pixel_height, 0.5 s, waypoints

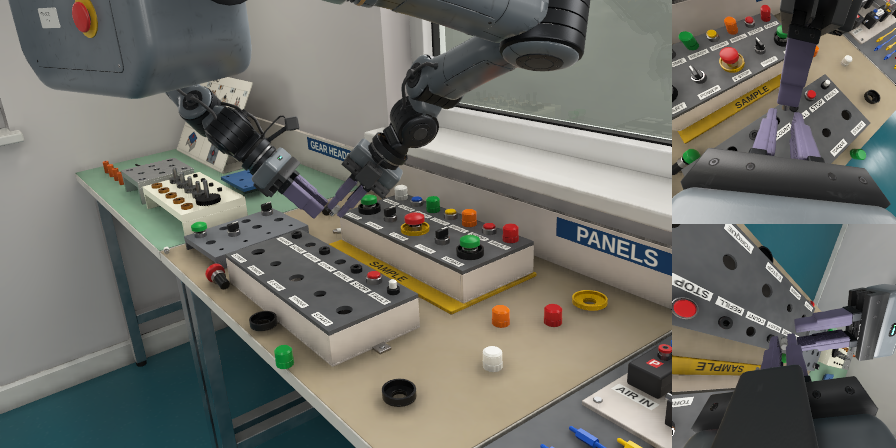R -35 420 1131, -68 72 15, -70 -69 16, 11. L -78 421 1142, 69 71 -15, -22 0 -98, 22. Base. Camera 601, -4 37 93, 100 10 0

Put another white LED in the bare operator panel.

R345222155490503466489 L269196186493486520516 B500500500
